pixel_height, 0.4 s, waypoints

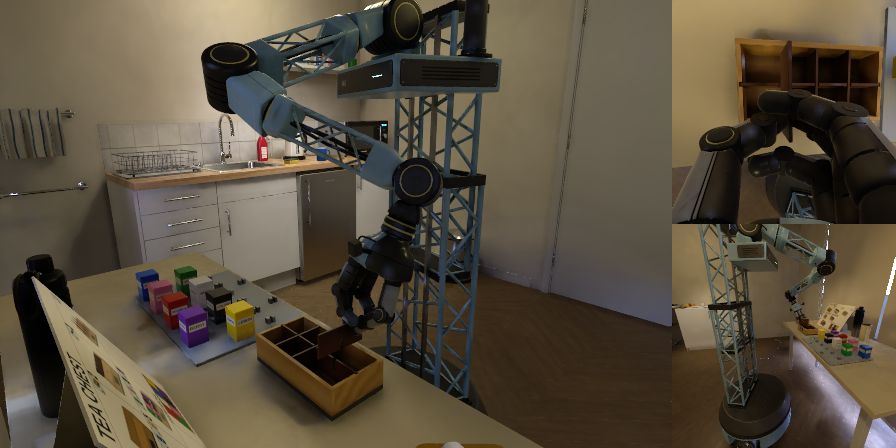R 31 363 665, -41 90 -13, -60 -16 78, 0, tips 0 -7 173, 30 -15 154, 0 15 177, -30 -23 134. Base. Camera 481, 0 25 97, 100 2 0

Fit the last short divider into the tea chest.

R353324116500500501500t500508496i500500500m500489496r500500500 B500500500
